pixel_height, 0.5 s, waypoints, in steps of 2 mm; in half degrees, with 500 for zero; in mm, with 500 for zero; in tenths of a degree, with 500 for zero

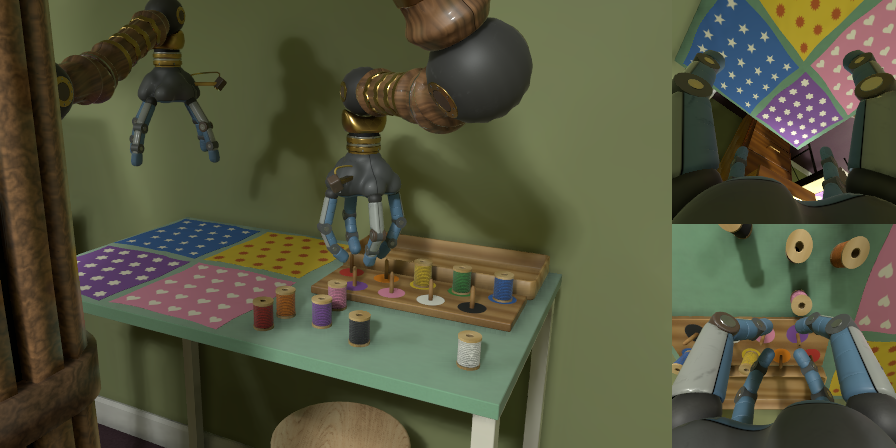R 49 350 1085, 0 100 0, -31 0 95, 52, tips 0 -35 179, 35 0 179, 0 36 179, -35 0 179. L -355 216 1371, 0 100 0, 89 0 -45, 195, tips 0 110 179, 110 0 179, 0 -110 179, -110 0 179. Base. Camera 1232, 0 27 96, 100 0 0

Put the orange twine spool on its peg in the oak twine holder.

R292268432500500500501t500500500i499500500m500500500r500500500 L172150508500500500500 B500500500
